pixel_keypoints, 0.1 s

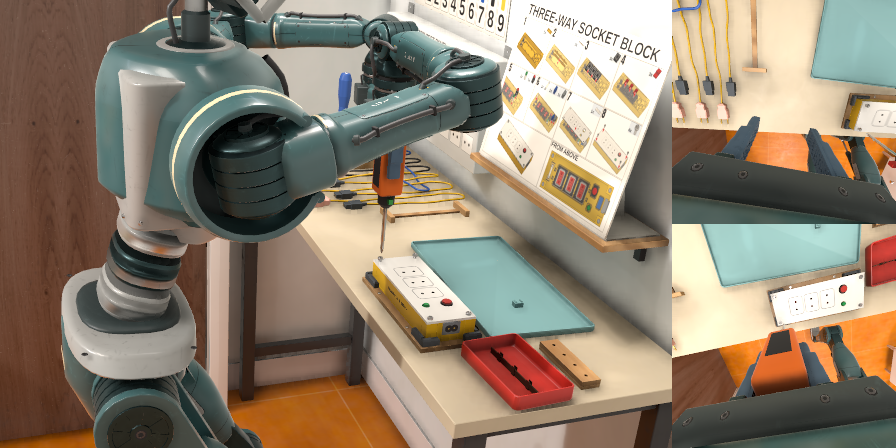R 85 -96 1540, -6 92 39, 34 38 -86, 42. L 75 -153 1757, -5 92 39, 16 39 -90, 66. Base. Camera 732, 6 -92 -39

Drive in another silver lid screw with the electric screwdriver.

R554309506543406502554421510 L543286500 B500500500
